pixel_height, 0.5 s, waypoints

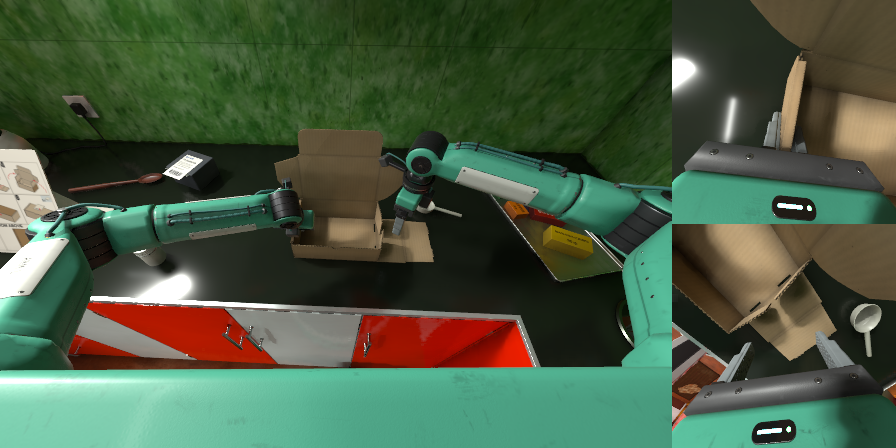R 185 529 437, 0 100 2, 53 -1 85, 91. L -114 631 481, 2 90 43, 100 0 -4, 10. Base. Head 0 52. Camera 655, 0 79 62, 100 0 0

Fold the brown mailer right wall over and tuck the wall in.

R408216126499511499492 L299230003502500501499 B500500500
